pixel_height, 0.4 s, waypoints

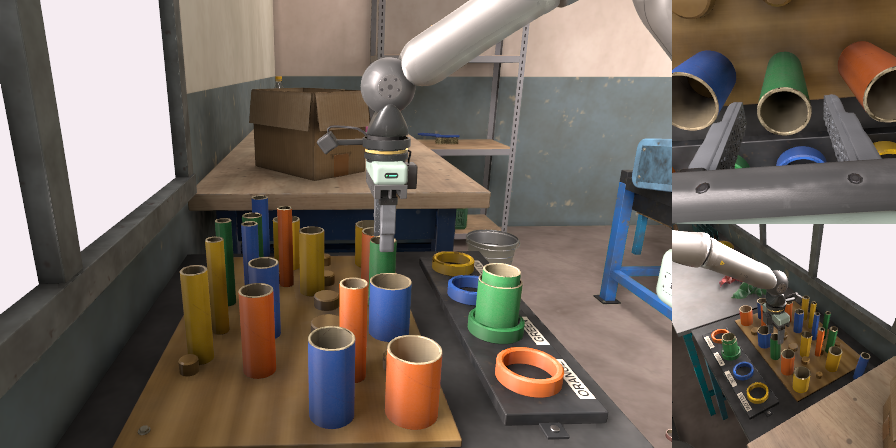R 74 247 728, 0 100 0, -4 0 100, 60. Base. Camera 363, 0 30 95, 100 0 0

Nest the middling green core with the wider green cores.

R382240108500500500500 B500500500
